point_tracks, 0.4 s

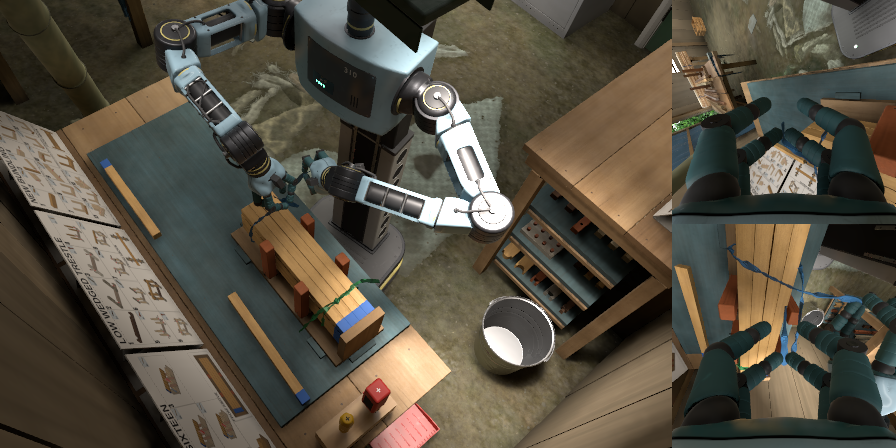R -128 -58 1305, 28 48 83, 60 -77 24, 26, tips 19 -21 131, 19 21 131, -19 9 127, -19 -9 128. L -59 -132 1397, -37 -21 91, 21 93 30, 26, tips 18 21 131, 19 -21 131, -19 -8 127, -19 8 128. Base. Camera 1414, 5 -49 -87
0: (260.5, 169.6, 1.205)
1: (274.5, 205.7, 1.300)
2: (286.6, 191.0, 1.311)
3: (0.019, -0.021, 0.131)
4: (0.019, 0.021, 0.131)
5: (-0.019, 0.009, 0.127)
6: (-0.019, -0.009, 0.128)
10: (328.7, 176.6, 1.288)
11: (313.6, 178.9, 1.404)
12: (309.4, 161.5, 1.390)
13: (0.018, 0.021, 0.131)
14: (0.019, -0.021, 0.131)
15: (-0.019, -0.008, 0.127)
16: (-0.019, 0.008, 0.128)
base: (0.000, 0.000, 0.000)

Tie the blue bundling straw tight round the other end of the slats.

0: (269.5, 189.2, 1.227)
1: (277.9, 220.2, 1.328)
2: (291.9, 207.2, 1.336)
5: (-0.019, 0.004, 0.125)
6: (-0.019, -0.003, 0.125)
10: (328.5, 176.3, 1.289)
11: (313.3, 178.5, 1.404)
12: (309.3, 161.2, 1.391)
15: (-0.019, 0.004, 0.121)
16: (-0.019, -0.004, 0.121)
